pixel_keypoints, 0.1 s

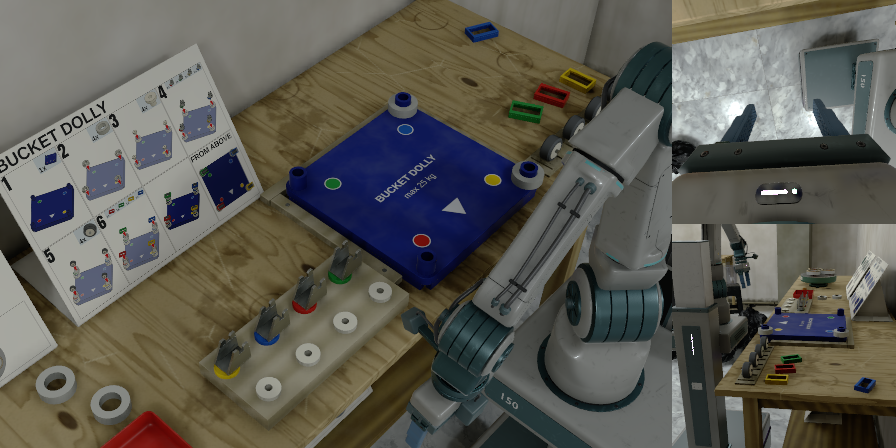R 134 263 1238, -12 59 80, 72 -50 48, 76. Base. Camera 1200, 1 -69 -72

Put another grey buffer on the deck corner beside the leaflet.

R573716508532812505578744508 B500500500
